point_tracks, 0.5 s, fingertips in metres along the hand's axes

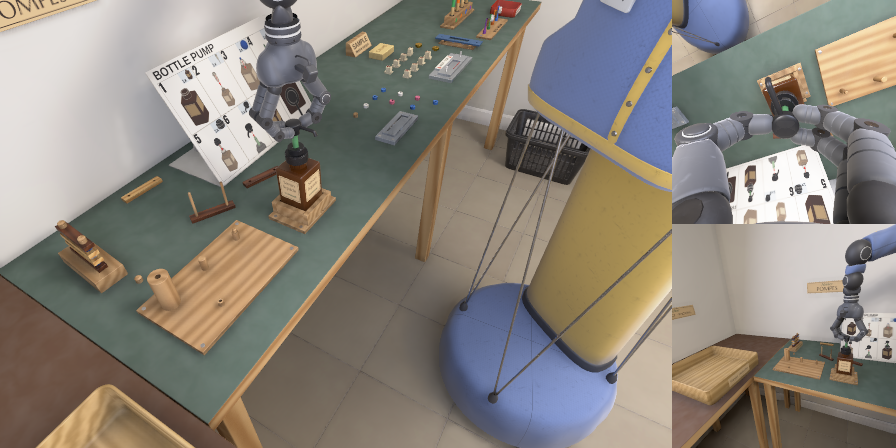R -82 -185 834, 3 72 69, -83 41 -38, 19, tips 0 -22 156, 15 19 159, -15 18 158. Base. Camera 651, -3 -72 -69
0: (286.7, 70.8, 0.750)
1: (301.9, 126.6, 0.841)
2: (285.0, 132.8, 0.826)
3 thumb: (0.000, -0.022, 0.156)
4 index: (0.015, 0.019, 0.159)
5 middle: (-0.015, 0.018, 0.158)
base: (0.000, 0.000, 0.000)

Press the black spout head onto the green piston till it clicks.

0: (286.7, 66.5, 0.745)
1: (298.9, 124.2, 0.833)
2: (288.3, 128.1, 0.824)
3 thumb: (0.000, -0.001, 0.146)
4 index: (0.015, 0.001, 0.150)
5 middle: (-0.015, 0.001, 0.150)
